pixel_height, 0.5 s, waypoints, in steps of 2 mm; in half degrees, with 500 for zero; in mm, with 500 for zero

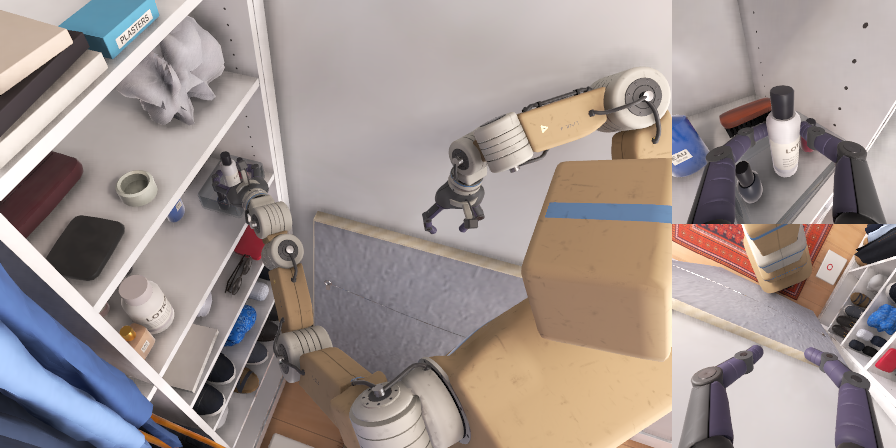R 244 785 565, 2 100 3, -100 2 -6, 48, tips 0 -32 146, 0 32 146. L -250 791 737, -52 25 82, 84 -1 54, 30, tips 0 23 146, 0 -23 146. Camera 2033, 0 81 59, 100 0 0

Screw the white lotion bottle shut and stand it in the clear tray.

R448227624500500500501t500500500i500501500 L229170620500500500485t500482493i500526489
